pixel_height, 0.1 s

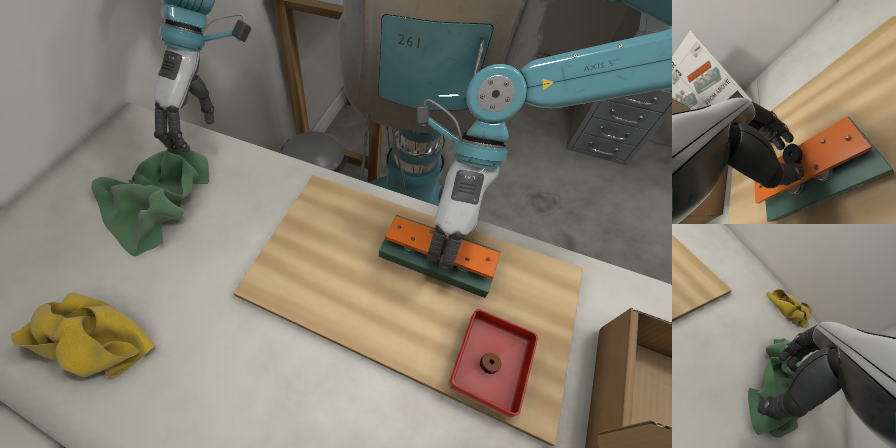R -272 463 524, -1 100 2, -46 1 -89, 60, tips 15 9 125, 21 84 125, 4 84 126. L 138 512 310, 0 100 0, 29 0 96, 32, tips 15 -23 124, 24 -70 125, 6 -70 125. Base. Camera 592, -4 83 56, 100 5 0

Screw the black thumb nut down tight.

R194130129500500500501t500499500i500501500m500500500 L441242080500442500499t500500500i500501500m500500500 B500500500
